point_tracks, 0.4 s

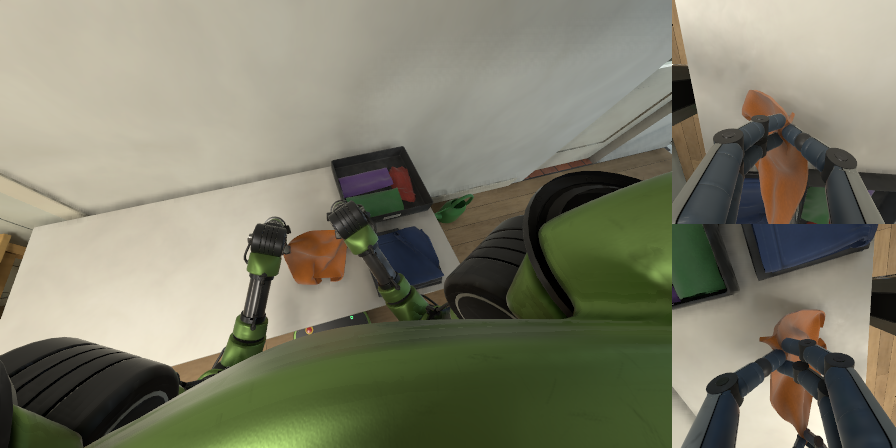R 15 27 779, -2 44 90, 13 89 -44, 0, tips 0 -7 143, 12 6 147, -12 -2 144. L -178 76 776, 1 44 90, -25 -87 42, 0, tips 0 7 146, 12 -7 147, -12 -7 147. Base. Camera 955, 0 -44 -90
0: (341.0, 214.1, 0.672)
1: (338.9, 228.0, 0.784)
2: (339.7, 233.2, 0.775)
3: (0.000, -0.007, 0.143)
4: (0.012, 0.006, 0.147)
5: (-0.012, -0.002, 0.144)
10: (275.0, 230.8, 0.668)
11: (283.1, 242.3, 0.780)
12: (284.0, 247.5, 0.772)
13: (0.000, 0.007, 0.146)
14: (0.012, -0.007, 0.147)
15: (-0.012, -0.007, 0.147)
base: (0.000, 0.000, 0.000)

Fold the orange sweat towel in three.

0: (333.4, 189.1, 0.649)
1: (332.9, 207.0, 0.761)
2: (333.8, 212.1, 0.753)
3: (0.000, 0.012, 0.133)
4: (0.012, -0.013, 0.137)
5: (-0.012, -0.014, 0.137)
10: (261.8, 205.5, 0.631)
11: (272.0, 221.4, 0.743)
12: (273.1, 226.6, 0.735)
13: (0.000, -0.018, 0.132)
14: (0.012, 0.012, 0.138)
15: (-0.012, 0.012, 0.137)
